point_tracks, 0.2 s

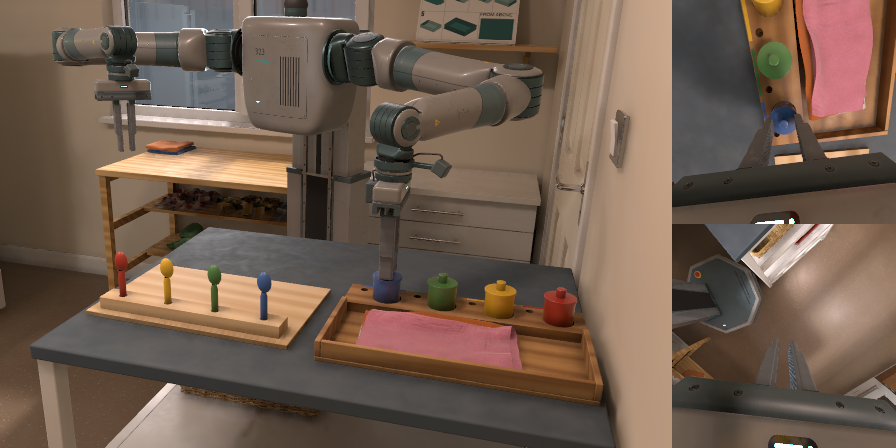R -536 -200 1616, -3 95 30, -89 11 -45, 16. L 94 79 1143, -3 95 31, -25 29 -92, 36. Base. Camera 505, 3 -95 -30
0: (122.3, 97.5, 1.580)
1: (132.9, 144.6, 1.624)
2: (118.2, 145.4, 1.608)
10: (390.3, 203.0, 1.106)
11: (383.9, 272.4, 1.117)
12: (389.2, 261.3, 1.169)
base: (0.000, 0.000, 0.000)

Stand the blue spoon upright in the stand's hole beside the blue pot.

0: (122.2, 97.5, 1.580)
1: (132.9, 144.6, 1.624)
2: (118.2, 145.4, 1.608)
10: (387.5, 193.4, 1.102)
11: (381.1, 263.1, 1.112)
12: (386.6, 252.4, 1.164)
